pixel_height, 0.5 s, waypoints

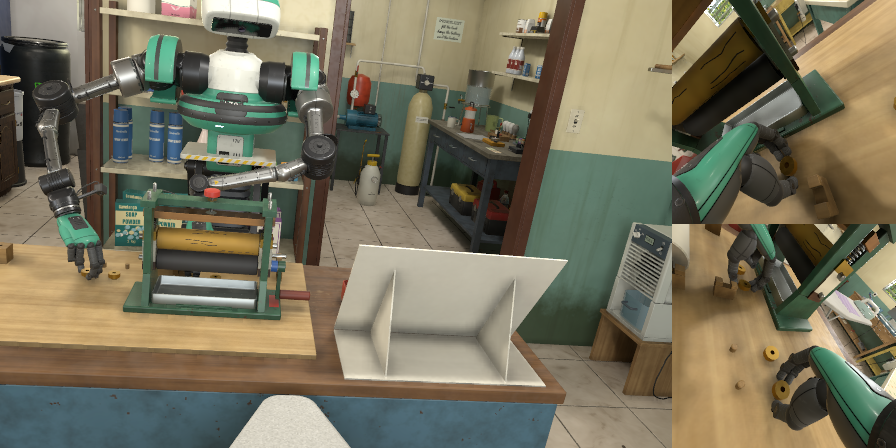R -526 603 1269, -1 100 -1, 78 0 -62, 29, tips 13 25 124, 24 69 125, 7 70 125, -10 42 57, -22 41 51. L -286 602 1308, -1 100 0, -28 0 96, 30, tips 15 -24 124, 24 -70 125, 7 -69 125, -10 -42 57, -22 -41 51. Base. Camera 630, 4 31 95, 99 -12 0

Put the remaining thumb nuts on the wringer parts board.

R086270025500500500519t502490500i499508500m499507500r500498508l501498507 L190274028500500500512t500506500i500495500m500493500r500501506l501502507 B500500500
